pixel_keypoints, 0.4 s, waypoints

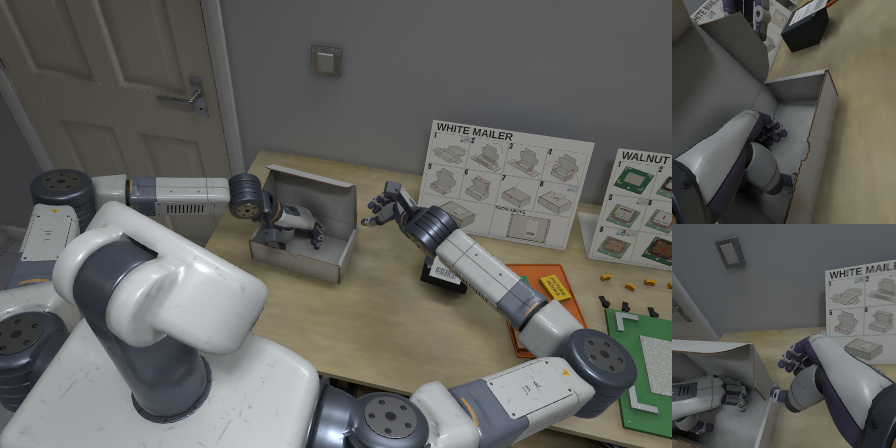R 75 -22 1071, -66 24 71, 40 -68 61, 32, tips 15 23 124, 21 70 126, 4 71 125, -12 71 121, -27 73 109. L -82 57 1157, -1 69 73, -91 30 -30, 61, tips 15 -9 124, 21 -85 125, 4 -84 125, -13 -85 122, -27 -87 109. Base. Camera 894, 2 -69 -72

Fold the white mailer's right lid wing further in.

R565455510520488511528467507t500500500i500500500m500500500r500500500l500500500 L462488510446550508481533510t501498500i501497500m500496501r500501500l500500500 B500500500
